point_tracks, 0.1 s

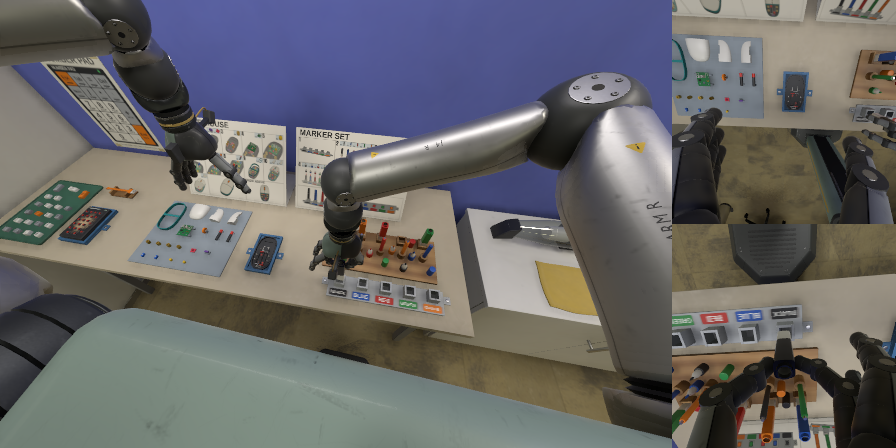R 14 109 614, 1 59 81, -99 -13 10, 17, tips 0 -18 144, 23 77 145, 0 17 146, -23 77 145. L -286 -97 530, 0 58 81, 98 17 -12, 126, tips 0 76 145, 23 -74 147, 0 -74 147, -23 -74 147. Base. Camera 703, 0 -58 -81
0: (340.9, 239.7, 0.517)
1: (346.9, 263.7, 0.612)
2: (333.6, 261.6, 0.616)
3: (0.000, -0.018, 0.144)
4: (0.023, 0.077, 0.145)
5: (0.000, 0.017, 0.146)
6: (-0.023, 0.077, 0.145)
10: (187.1, 136.5, 0.432)
11: (242.9, 186.7, 0.521)
12: (186.4, 177.3, 0.538)
13: (0.000, 0.076, 0.145)
14: (0.023, -0.074, 0.147)
15: (0.000, -0.074, 0.147)
16: (-0.023, -0.074, 0.147)
base: (0.000, 0.000, 0.000)

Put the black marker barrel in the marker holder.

0: (340.5, 240.0, 0.518)
1: (343.7, 263.3, 0.614)
2: (335.8, 262.1, 0.616)
3: (0.000, -0.008, 0.141)
5: (0.000, 0.002, 0.140)
10: (187.0, 136.5, 0.432)
11: (242.8, 186.6, 0.521)
12: (186.3, 177.4, 0.539)
